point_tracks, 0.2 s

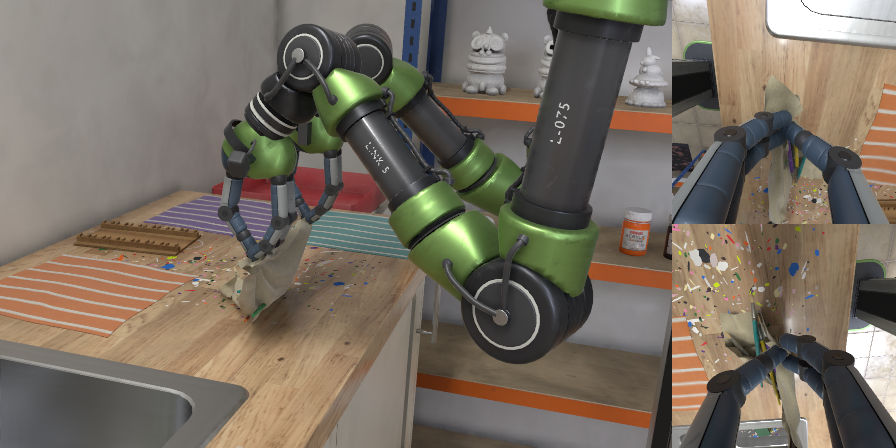R -37 -20 1126, -4 96 26, 96 12 -27, 0, tips 0 -6 146, 12 4 148, -12 4 147. L -96 26 943, -4 96 26, -95 -12 28, 0, tips 0 6 146, 12 -1 146, -12 -4 147. Base. Camera 1330, 5 -96 -27
0: (312.4, 126.5, 1.095)
1: (302.8, 208.4, 1.129)
2: (315.9, 210.0, 1.123)
3: (0.000, -0.006, 0.146)
4: (0.012, 0.004, 0.148)
5: (-0.012, 0.004, 0.147)
10: (257.9, 146.6, 0.911)
11: (248.5, 243.5, 0.946)
12: (263.7, 245.6, 0.940)
13: (0.000, 0.006, 0.146)
14: (0.012, -0.001, 0.146)
15: (-0.012, -0.004, 0.147)
base: (0.000, 0.000, 0.000)

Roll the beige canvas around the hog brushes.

0: (310.3, 122.5, 1.094)
1: (300.8, 204.6, 1.128)
2: (313.9, 206.2, 1.122)
3: (0.000, 0.013, 0.136)
4: (0.012, -0.013, 0.139)
5: (-0.012, -0.010, 0.140)
10: (256.5, 143.3, 0.911)
11: (247.0, 240.3, 0.946)
12: (262.3, 242.4, 0.940)
13: (0.000, -0.014, 0.135)
14: (0.012, 0.013, 0.138)
15: (-0.012, 0.012, 0.139)
